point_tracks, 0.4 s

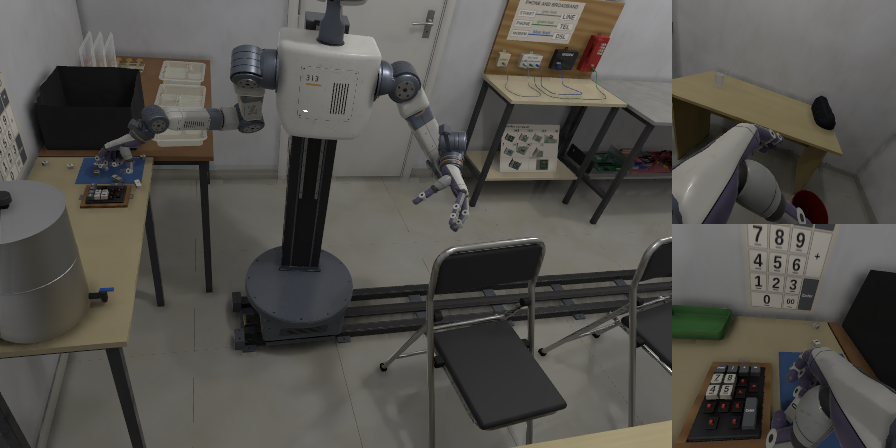R -714 -163 1527, -19 97 17, -98 -20 3, 24, tips 16 19 107, 17 74 107, 6 43 74, -10 40 66, -21 39 59. L 248 -32 1191, -67 73 -14, -65 -48 59, 96, tips 15 12 123, 21 -106 124, 4 -106 125, -13 -107 122, -28 -104 102. Base. Camera 955, 13 -77 -62
0: (117.2, 135.1, 1.507)
1: (119.5, 173.7, 1.526)
2: (106.2, 171.0, 1.528)
3: (0.016, 0.019, 0.107)
4: (0.017, 0.074, 0.107)
5: (0.006, 0.043, 0.074)
6: (-0.010, 0.040, 0.066)
7: (-0.021, 0.039, 0.059)
10: (464.0, 176.0, 1.208)
11: (416.5, 199.8, 1.225)
12: (452.3, 221.4, 1.157)
13: (0.015, 0.012, 0.123)
14: (0.021, -0.106, 0.124)
15: (0.004, -0.106, 0.125)
16: (-0.013, -0.107, 0.122)
17: (-0.028, -0.104, 0.102)
base: (0.000, 0.000, 0.000)

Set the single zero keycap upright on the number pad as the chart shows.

0: (126.6, 140.0, 1.533)
1: (121.9, 177.3, 1.550)
2: (112.2, 172.3, 1.564)
3: (0.016, 0.020, 0.107)
5: (0.006, 0.043, 0.075)
10: (464.0, 176.0, 1.208)
11: (416.4, 199.7, 1.225)
12: (452.2, 221.3, 1.157)
base: (0.000, 0.000, -0.001)
